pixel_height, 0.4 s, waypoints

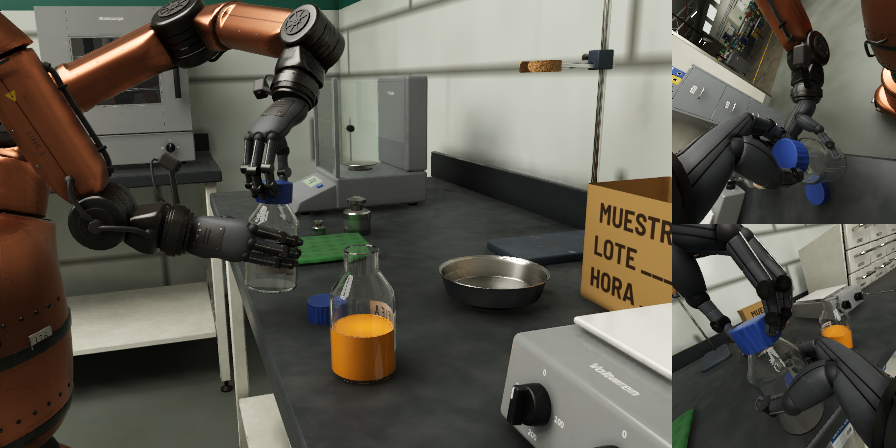R -87 208 775, 62 35 70, 74 1 -67, 59, tips 13 5 105, 17 75 105, 3 76 105, -11 78 102. L -91 135 778, 0 100 1, 47 -1 88, 37, tips 7 -14 104, 18 -62 105, 3 -66 106, -10 -62 103. Camera 310, -1 24 97, 100 3 0

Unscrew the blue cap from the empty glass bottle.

R274239102500501500485t502540491i499476497m500487498r501492500 L268185175501409499485t512469491i499514497m501514496r500505498
